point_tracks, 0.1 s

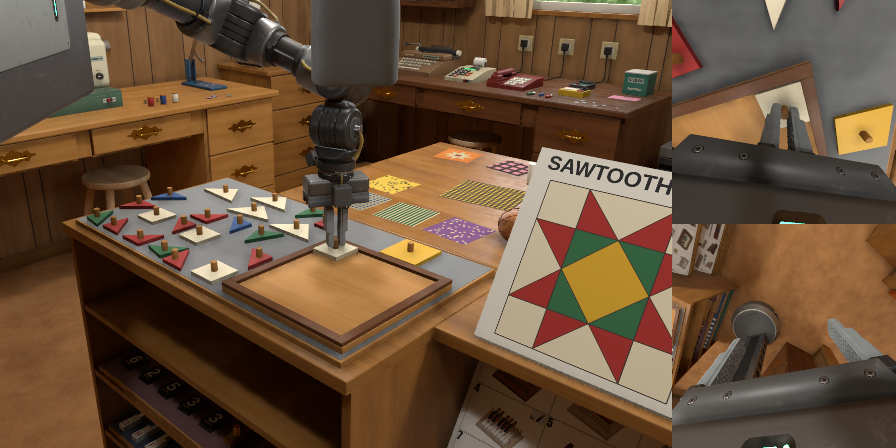R 3 -68 213, 0 93 37, 3 37 -93, 110. L -1 27 1183, 0 93 37, 96 -10 26, 11. Base. Camera 1318, 0 -93 -37
0: (348.8, -466.0, 0.168)
1: (338.5, 4.9, 0.273)
2: (355.2, 36.7, 0.152)
10: (334.9, 175.2, 1.139)
11: (342.6, 236.8, 1.188)
12: (326.6, 238.6, 1.179)
base: (0.000, 0.000, 0.000)

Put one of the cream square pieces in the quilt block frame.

0: (348.7, -466.5, 0.168)
1: (338.4, 5.1, 0.273)
2: (355.2, 37.3, 0.152)
10: (334.9, 176.5, 1.141)
11: (340.0, 238.2, 1.189)
12: (329.4, 239.4, 1.183)
